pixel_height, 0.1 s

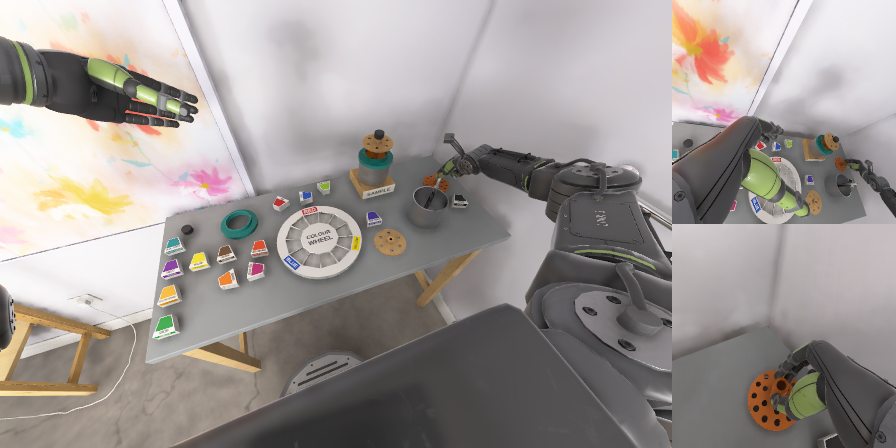R 393 559 658, -31 92 26, 63 -1 78, 19, tips 15 27 125, 24 60 126, 6 62 126, -10 40 66, -21 39 60. L -230 162 352, 85 48 22, 40 -31 -86, 96, tips 15 12 123, 21 -106 124, 4 -106 125, -13 -107 122, -28 -104 102. Base. Camera 607, 0 80 60, 100 0 0

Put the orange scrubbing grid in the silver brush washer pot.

R440174048500500500485t501508498i499497499m500497499r500500499l501500499 L184104444500500500500 B500500500
